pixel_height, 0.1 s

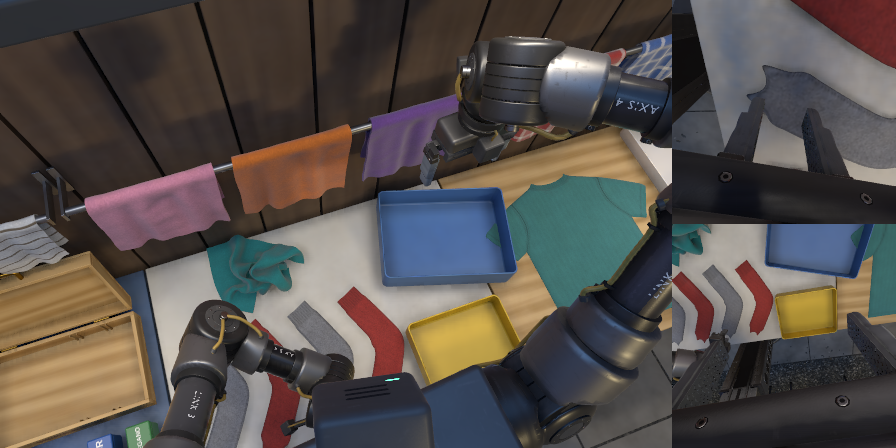R 199 677 413, 0 100 0, 92 0 39, 110. L -12 1235 73, 0 100 0, -9 0 100, 36. Camera 1284, 0 91 42, 100 0 0

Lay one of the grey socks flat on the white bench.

R459163607 L327416039
